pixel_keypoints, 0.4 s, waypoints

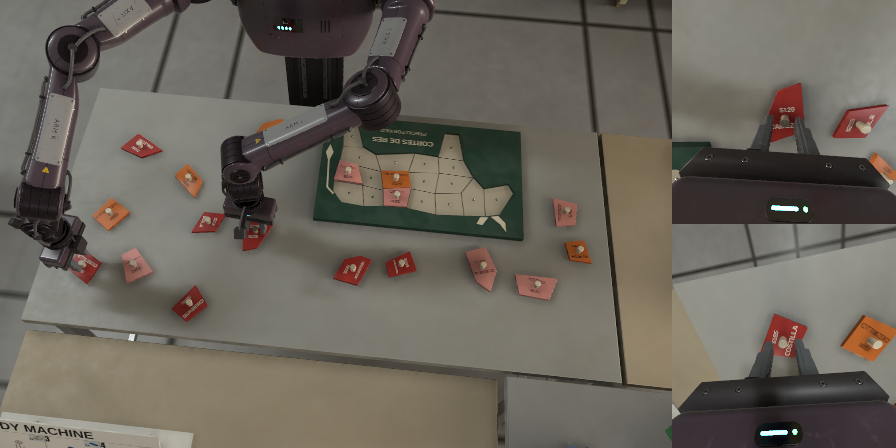R -588 81 1410, -1 44 90, 19 -88 44, 30. L -192 7 1463, -1 44 90, -98 -19 9, 30. Base. Camera 1345, 1 -44 -90

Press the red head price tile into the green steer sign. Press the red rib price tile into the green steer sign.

R227523512245561516248549507 L413469505415504503423506505 B500500500
